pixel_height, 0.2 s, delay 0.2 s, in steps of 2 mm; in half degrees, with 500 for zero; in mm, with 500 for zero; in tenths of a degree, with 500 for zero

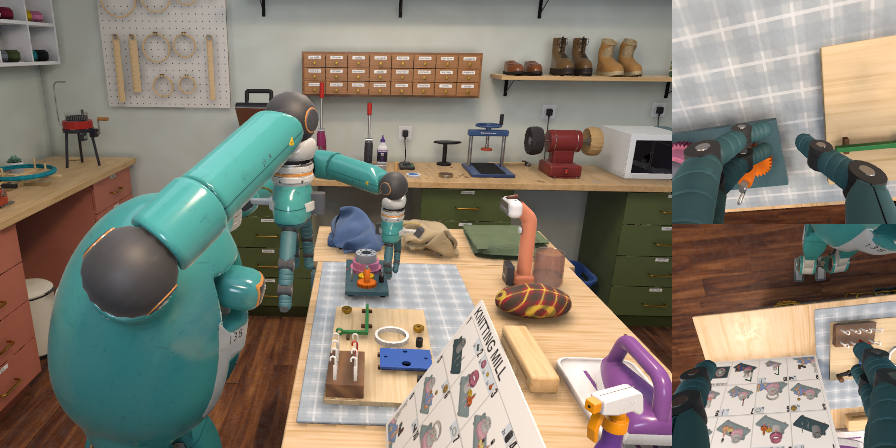R -59 321 741, 0 100 0, 10 0 100, 126, tips 0 -75 146, 12 74 147, -12 74 147. L 150 556 1341, 1 100 5, -25 5 -97, 21, tips 0 20 145, 12 -19 146, -12 -19 147. Base. Camera 1540, 0 30 95, 100 -1 0

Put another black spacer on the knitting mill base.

R293278609 L400289487497506500499t500500500i500500500m500500500 B500500500
